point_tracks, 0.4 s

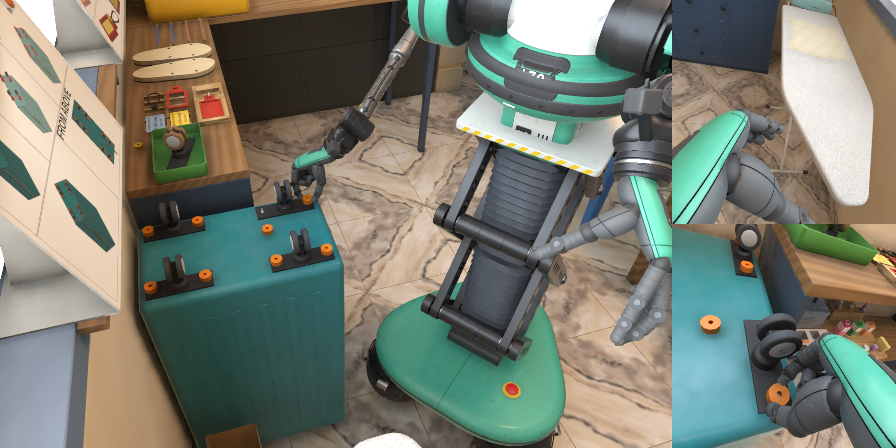R -71 -66 1300, -7 87 48, -95 -21 24, 10, tips 15 28 125, 16 62 125, 6 44 71, -10 40 64, -21 39 57. L 269 73 588, -66 68 32, -51 -71 48, 96, tips 15 12 123, 21 -106 124, 4 -106 125, -13 -107 122, -28 -104 102. Base. Camera 1568, -2 -73 -68
0: (308.0, 149.0, 1.242)
1: (311.6, 196.7, 1.297)
2: (300.1, 194.4, 1.304)
3: (0.015, 0.028, 0.125)
4: (0.016, 0.062, 0.125)
5: (0.006, 0.044, 0.071)
6: (-0.010, 0.040, 0.064)
7: (-0.021, 0.039, 0.057)
10: (674.8, 214.6, 0.550)
11: (543.7, 250.8, 0.615)
12: (621.2, 333.0, 0.560)
13: (0.015, 0.012, 0.123)
14: (0.021, -0.106, 0.124)
15: (0.004, -0.106, 0.125)
16: (-0.013, -0.107, 0.122)
17: (-0.028, -0.104, 0.102)
base: (0.000, 0.000, 0.000)

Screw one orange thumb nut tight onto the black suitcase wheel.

0: (315.4, 152.9, 1.231)
1: (307.4, 198.0, 1.294)
2: (304.1, 193.3, 1.307)
3: (0.017, 0.045, 0.120)
4: (0.018, 0.050, 0.121)
5: (0.006, 0.044, 0.067)
6: (-0.010, 0.040, 0.059)
7: (-0.021, 0.040, 0.054)
10: (674.7, 214.4, 0.550)
11: (543.6, 250.7, 0.616)
12: (621.1, 332.9, 0.560)
